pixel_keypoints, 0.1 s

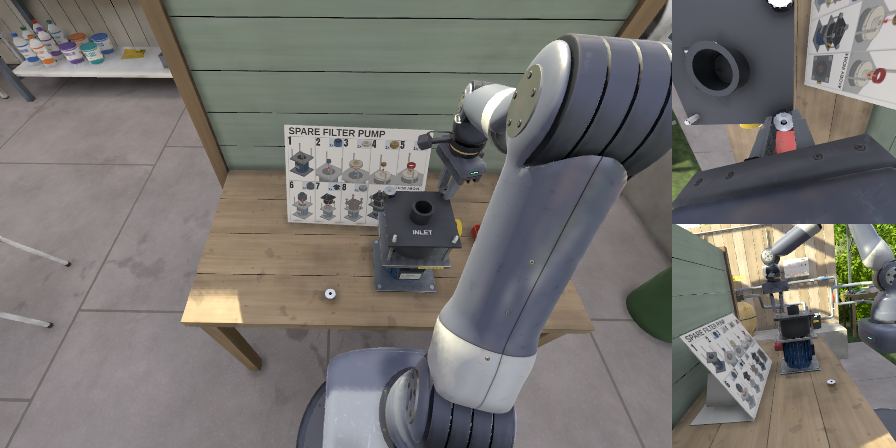R 263 -83 727, -1 59 80, -25 -78 58, 25. Base. Camera 799, 0 -59 -81

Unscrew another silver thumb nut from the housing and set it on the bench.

R626386497612449509605442486 B500500500
